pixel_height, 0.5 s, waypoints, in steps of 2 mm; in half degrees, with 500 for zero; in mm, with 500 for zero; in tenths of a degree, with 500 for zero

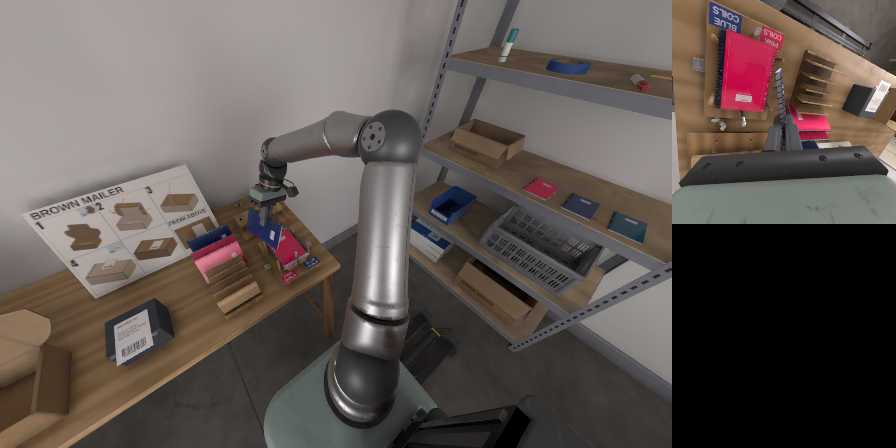R -228 512 501, -28 91 -29, -47 -39 -79, 4. Base. Camera 1491, 0 72 69, 100 0 0

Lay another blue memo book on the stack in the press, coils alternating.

R278223488483538502496 B500500500
